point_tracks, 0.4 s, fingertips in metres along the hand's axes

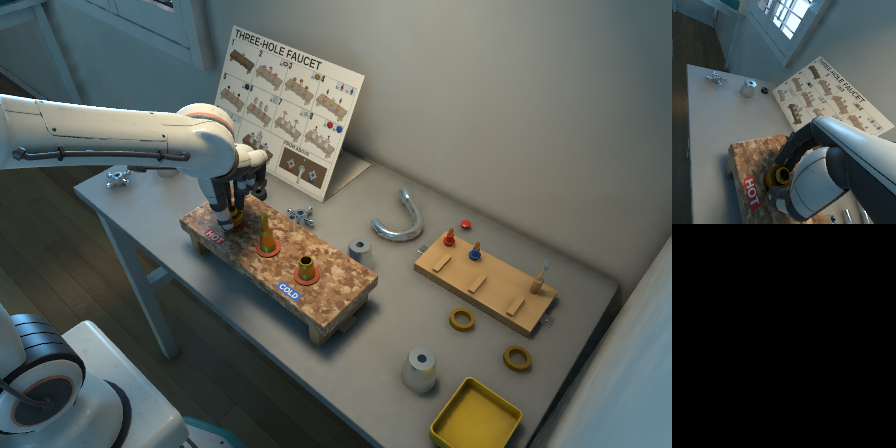R -207 -25 964, 0 72 70, 1 -70 72, 36, tips 21 37 177, 34 95 178, 9 95 178, -14 61 79, -31 60 72. Base. Camera 777, -1 -71 -70
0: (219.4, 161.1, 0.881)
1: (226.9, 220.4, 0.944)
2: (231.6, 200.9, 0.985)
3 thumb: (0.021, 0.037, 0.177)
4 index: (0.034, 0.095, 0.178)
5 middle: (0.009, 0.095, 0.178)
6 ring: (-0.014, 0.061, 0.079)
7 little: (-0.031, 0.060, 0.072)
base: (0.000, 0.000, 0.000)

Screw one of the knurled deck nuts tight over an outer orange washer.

0: (219.8, 164.1, 0.884)
1: (227.9, 220.3, 0.953)
2: (231.4, 205.8, 0.983)
3 thumb: (0.023, 0.050, 0.174)
4 index: (0.033, 0.088, 0.176)
5 middle: (0.009, 0.089, 0.176)
7 little: (-0.030, 0.059, 0.073)
